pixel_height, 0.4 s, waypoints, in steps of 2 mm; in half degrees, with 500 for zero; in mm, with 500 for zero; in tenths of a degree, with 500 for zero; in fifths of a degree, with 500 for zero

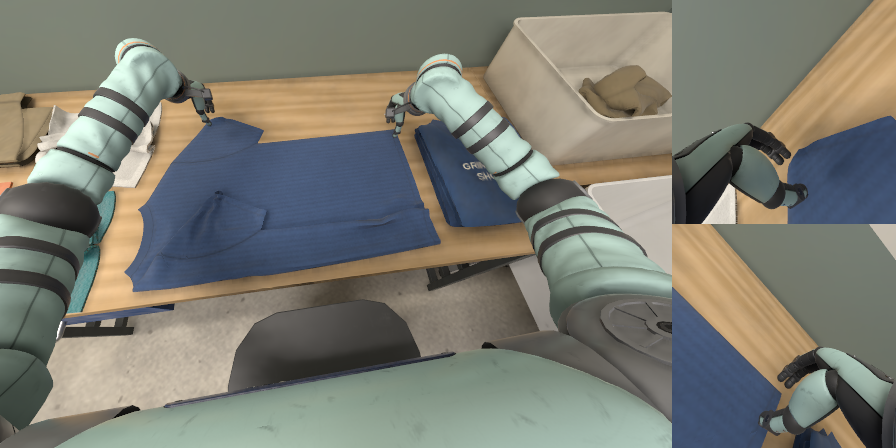R 166 434 493, 0 100 0, -14 0 99, 41, tips 13 13 105, 18 66 105, 3 67 105. L -330 434 517, 0 100 0, 14 0 -99, 36, tips 13 -16 104, 17 -64 105, 4 -66 105. Base. Head -9 54. Camera 1291, 3 91 42, 100 -3 0

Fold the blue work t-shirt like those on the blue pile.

R389133409500499500503t500498500i500501500m500500500 L215123410500500499507t500505500i500497500m500498500 B500500500 E500500
